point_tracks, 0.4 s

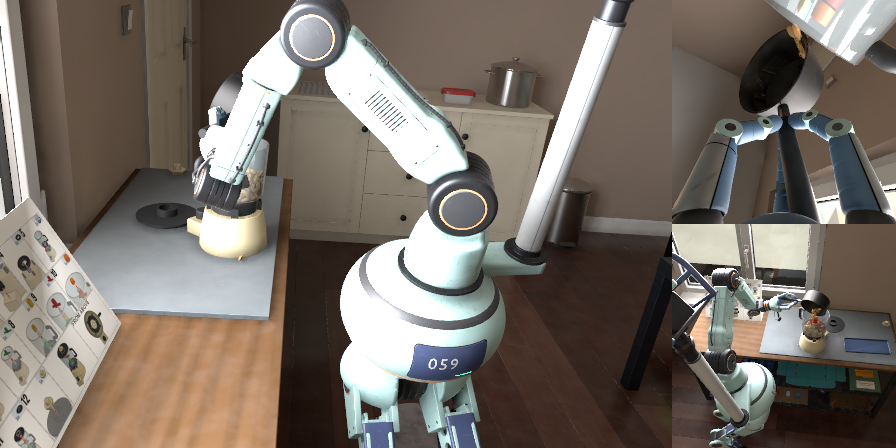R -237 -222 1313, -8 -62 78, -99 -5 -14, 13, tips 0 -11 143, 13 7 144, -14 10 145. Base. Camera 694, 9 -92 -39
0: (222.2, 149.7, 1.219)
1: (233.7, 121.3, 1.315)
2: (218.4, 120.2, 1.311)
3: (0.000, -0.011, 0.143)
4: (0.013, 0.007, 0.144)
5: (-0.014, 0.010, 0.145)
base: (0.000, 0.000, 0.000)

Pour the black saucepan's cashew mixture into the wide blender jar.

0: (222.3, 149.8, 1.220)
1: (236.4, 121.1, 1.316)
2: (215.8, 119.6, 1.310)
3: (-0.001, 0.002, 0.137)
4: (-0.029, -0.005, 0.106)
5: (0.026, -0.013, 0.098)
